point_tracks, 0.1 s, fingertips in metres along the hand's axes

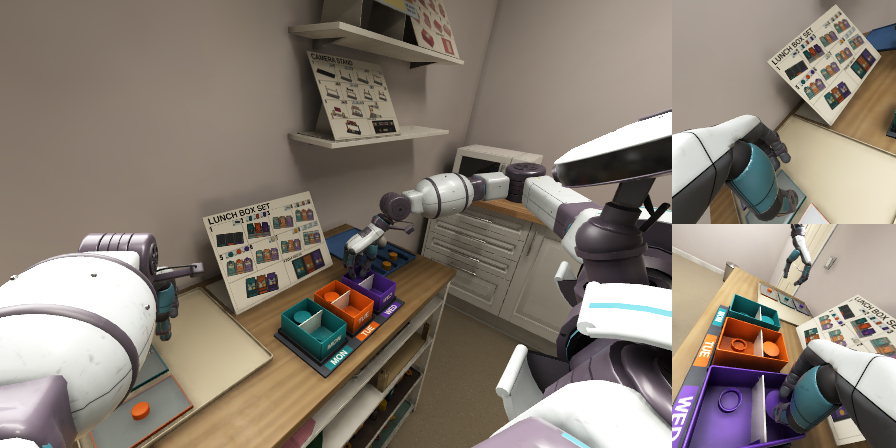R 73 163 998, -8 91 40, -93 8 -36, 3, tips 22 41 153, 24 74 155, 8 54 93. L -360 206 635, -7 91 41, 41 40 -82, 43, tips 22 -26 153, 34 -90 155, 9 -90 154. Base. Camera 628, 7 -91 -41
0: (360.9, 239.8, 0.950)
1: (360.0, 271.4, 1.002)
2: (353.7, 272.3, 0.994)
3 thumb: (0.022, 0.041, 0.153)
4 index: (0.024, 0.074, 0.155)
5 middle: (0.008, 0.054, 0.093)
10: (155.2, 272.5, 0.586)
11: (164.0, 330.8, 0.609)
12: (165.7, 310.7, 0.661)
13 thumb: (0.022, -0.026, 0.153)
14 index: (0.034, -0.090, 0.155)
15 middle: (0.009, -0.090, 0.154)
base: (0.000, 0.000, 0.000)

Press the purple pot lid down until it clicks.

0: (360.6, 242.0, 0.953)
1: (359.7, 273.4, 1.005)
2: (353.5, 274.4, 0.997)
4 index: (0.024, 0.075, 0.155)
10: (155.2, 272.5, 0.586)
11: (164.0, 330.8, 0.609)
12: (165.7, 310.6, 0.662)
14 index: (0.034, -0.090, 0.154)
